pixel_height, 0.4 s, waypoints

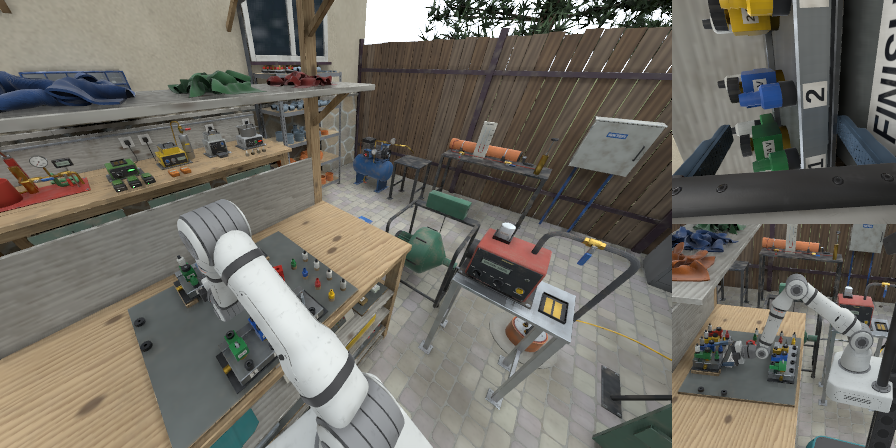R -477 642 557, -70 22 67, 16 97 -15, 110. Base. Camera 728, 0 58 81, 100 0 0

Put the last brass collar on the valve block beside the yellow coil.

R204276085505500506500 B500500500
